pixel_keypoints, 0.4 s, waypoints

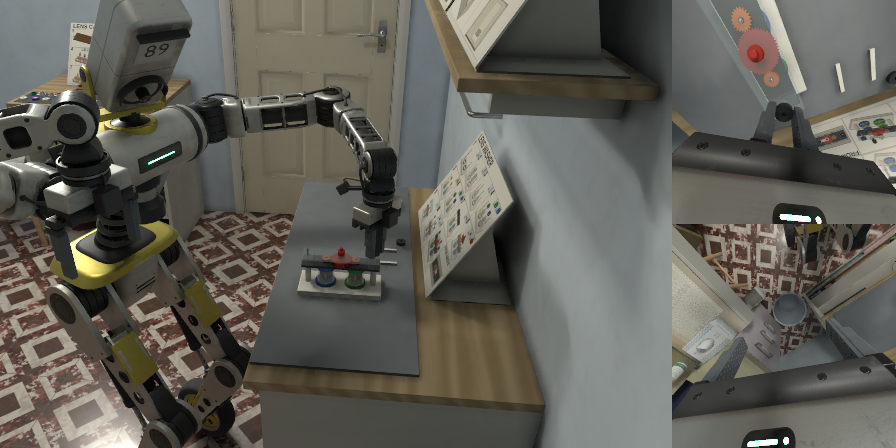R -352 40 841, -2 87 50, 49 -43 76, 110. L 87 57 1233, -2 87 50, 67 -36 65, 23. Base. Camera 1539, 2 -87 -50

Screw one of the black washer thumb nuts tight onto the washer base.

R253431500 L541467500537528509539548491 B500500500
